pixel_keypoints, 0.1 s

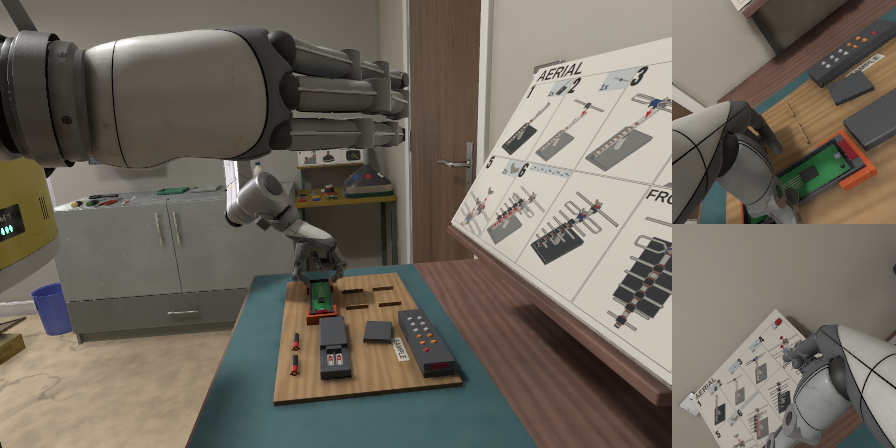R -16 -92 294, 50 -12 86, 87 6 -49, 104, tips 9 -10 133, 25 112 135, 7 113 135, -11 113 131. L -36 129 872, 6 97 24, -99 8 -6, 28, tips 15 -20 123, 16 -82 125, 7 -47 80, -11 -43 71. Base. Camera 410, -6 -97 -25

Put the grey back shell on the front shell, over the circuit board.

R346260495416328497556304496 L481513443472596445499592445t499504502i500496502m499500500r500500500 B500500500
